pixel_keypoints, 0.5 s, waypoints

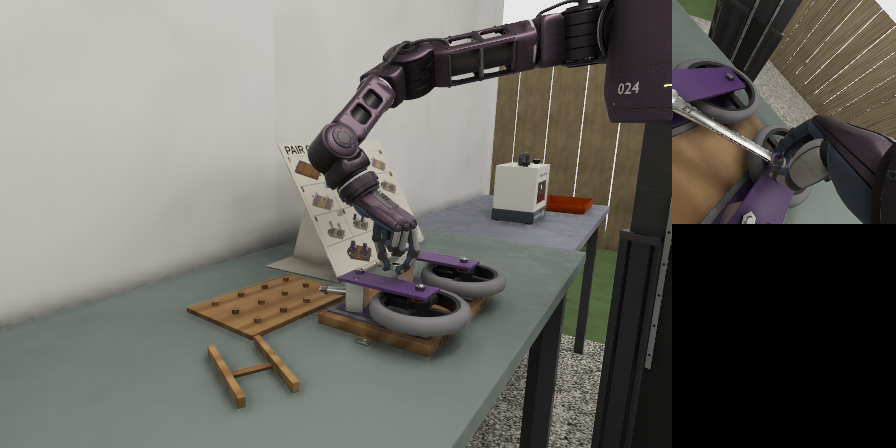R 91 63 718, 1 98 19, 90 7 -43, 11, tips 12 27 104, 20 52 105, 5 49 106, -8 36 47, -18 35 43. Base. Camera 307, 1 -98 -21

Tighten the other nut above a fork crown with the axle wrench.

R559443509552556506565559512t502511497i498491497m500497499r500499501l501499501 B500500499
